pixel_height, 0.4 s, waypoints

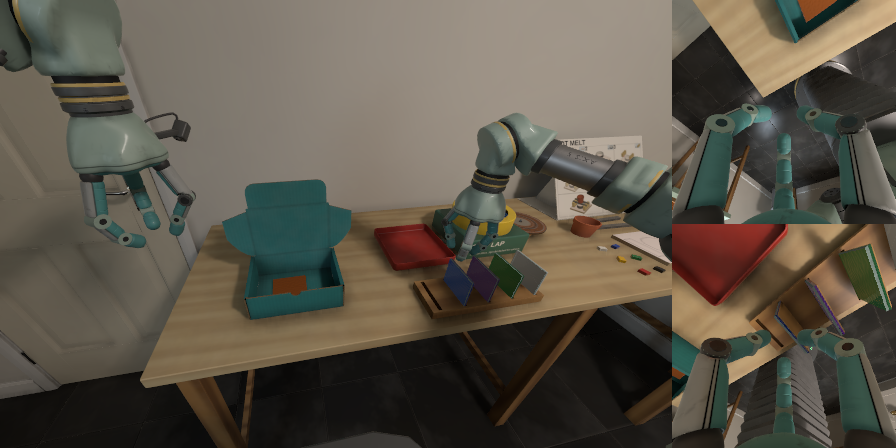R 285 341 449, -5 100 0, 53 3 -85, 35, tips 0 -26 146, 22 13 146, -22 13 147. L -256 187 295, 0 100 0, 98 0 18, 35, tips 0 26 147, 22 -12 146, -22 -13 147. Camera 482, 0 52 85, 100 0 0

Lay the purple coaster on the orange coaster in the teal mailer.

R488251136497586495501t500500500i500500500m500500500 L154227295500500500501t500500500i500500500m500500500
